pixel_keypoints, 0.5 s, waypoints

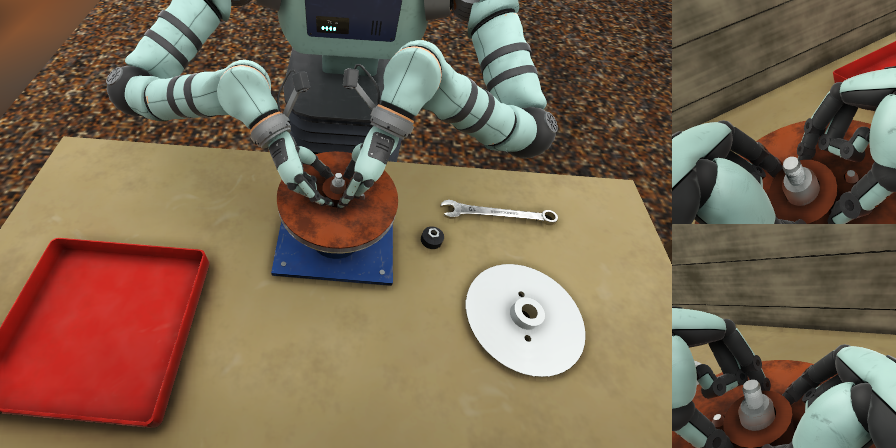R -10 -56 622, 74 43 51, -9 83 -55, 22, tips 11 15 104, 12 62 105, 5 38 53. L 13 -55 622, -46 47 76, 8 -83 56, 23, tips 10 -16 104, 12 -66 107, 5 -37 53. Base. Camera 638, 3 -56 -83

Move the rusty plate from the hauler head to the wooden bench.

R431384489495433483494454496t506537486i507463483m500500500 L547373485507433481506453494t506465487i503528493m500500500 B500500500
